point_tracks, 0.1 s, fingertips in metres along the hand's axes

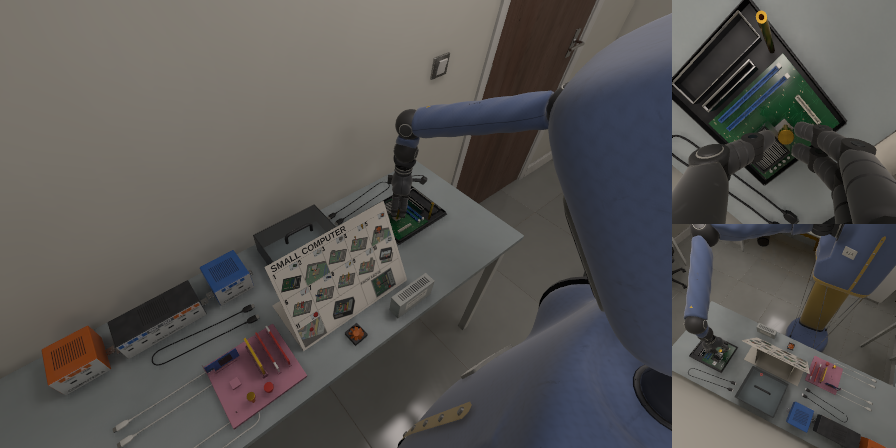R 234 -60 1376, 3 67 74, -15 74 -66, 23, tips 0 -23 177, 15 22 178, -15 22 178. Base. Camera 1065, -3 -67 -74
0: (400.5, 183.1, 1.287)
1: (397.4, 203.0, 1.390)
2: (397.0, 211.1, 1.362)
3 thumb: (0.000, -0.023, 0.177)
4 index: (0.015, 0.022, 0.178)
5 middle: (-0.015, 0.022, 0.178)
base: (0.000, 0.000, 0.000)

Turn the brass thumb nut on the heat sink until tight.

0: (400.4, 183.1, 1.286)
1: (395.1, 203.0, 1.389)
2: (399.3, 210.9, 1.361)
3 thumb: (0.000, -0.024, 0.177)
5 middle: (-0.015, 0.021, 0.178)
